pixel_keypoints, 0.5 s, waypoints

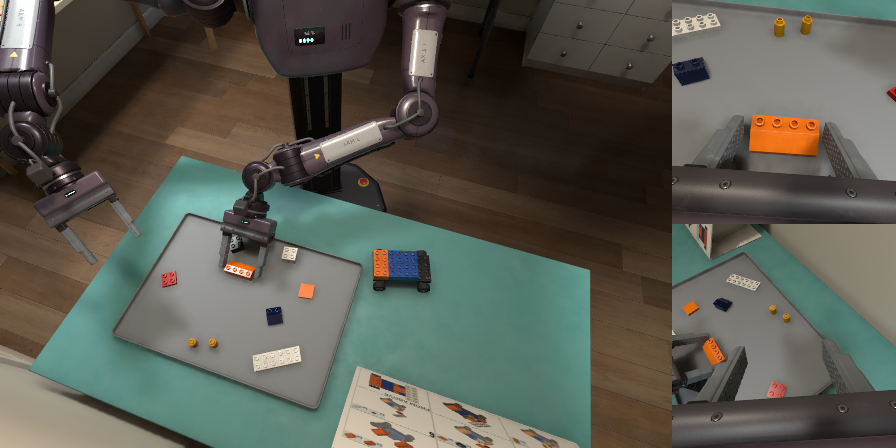R -402 37 682, 50 83 25, -76 56 -33, 72. L -216 97 854, -24 96 13, -95 -26 15, 76. Base. Camera 807, 0 -51 -86

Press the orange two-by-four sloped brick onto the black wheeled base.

R233445501 L415485497390556496419568500 B500500500
